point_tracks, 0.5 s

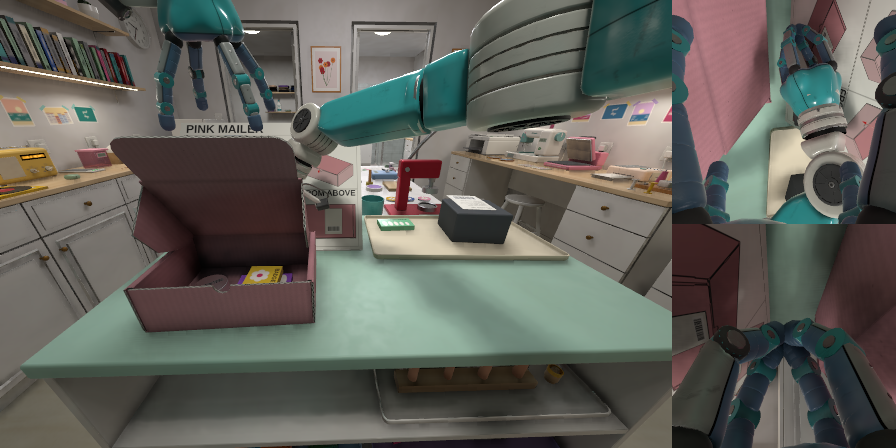R -158 -2 459, -58 76 29, -52 -7 -85, 0, tips 0 -7 124, 7 0 124, 0 7 124, -7 0 125. L -153 -157 310, -3 78 63, -75 -43 50, 126, tips 0 72 124, 73 0 123, 0 -73 123, -73 0 123. Base. Head -14 24. Camera 264, 0 -91 -41
0: (288.1, 173.6, 0.424)
1: (261.9, 222.4, 0.468)
2: (253.8, 221.7, 0.451)
3: (0.000, -0.007, 0.124)
4: (0.007, 0.000, 0.124)
5: (0.000, 0.007, 0.124)
6: (-0.007, 0.000, 0.125)
10: (191.4, -15.6, 0.234)
11: (200.5, 101.4, 0.347)
12: (254.4, 120.6, 0.274)
13: (0.000, 0.072, 0.124)
14: (0.073, 0.000, 0.123)
15: (0.000, -0.073, 0.123)
16: (-0.073, 0.000, 0.123)
base: (0.000, 0.000, 0.000)
head: (-0.241, 0.421)

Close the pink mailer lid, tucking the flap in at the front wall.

0: (285.4, 177.9, 0.425)
1: (259.6, 226.2, 0.469)
2: (251.5, 225.7, 0.452)
3: (0.000, -0.002, 0.120)
4: (0.000, 0.000, 0.120)
5: (0.000, 0.000, 0.120)
6: (0.001, 0.000, 0.121)
10: (183.7, -6.0, 0.218)
11: (196.1, 113.4, 0.330)
12: (252.4, 137.5, 0.258)
14: (0.072, 0.000, 0.123)
